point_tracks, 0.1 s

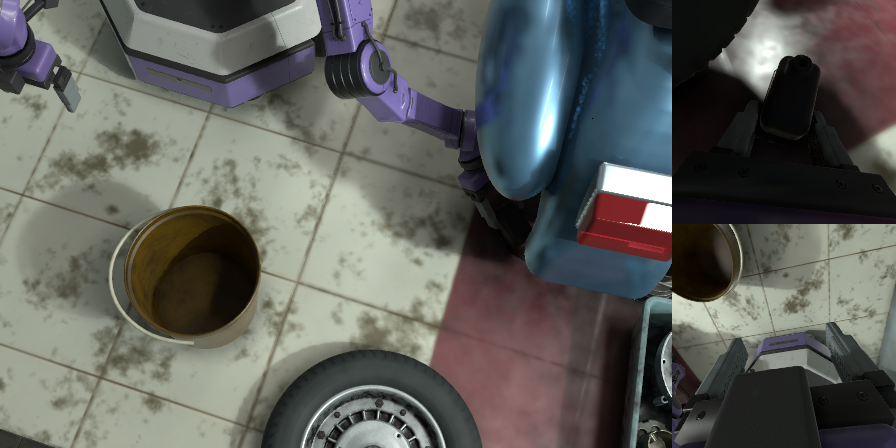R -440 -198 1288, -2 32 95, -95 -30 8, 94. L 346 -24 1776, 48 76 42, -76 61 -22, 57. Camera 1693, 2 -32 -95
0: (12.1, 48.4, 1.174)
1: (74.7, 100.8, 1.283)
2: (3.9, 79.0, 1.293)
10: (479.5, 164.7, 1.725)
11: (490.1, 222.6, 1.767)
12: (517.2, 199.8, 1.784)

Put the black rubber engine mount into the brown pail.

0: (12.1, 48.6, 1.175)
1: (74.6, 101.0, 1.283)
2: (3.8, 79.2, 1.293)
10: (475.0, 163.7, 1.724)
11: (487.4, 220.1, 1.768)
12: (511.3, 200.2, 1.783)
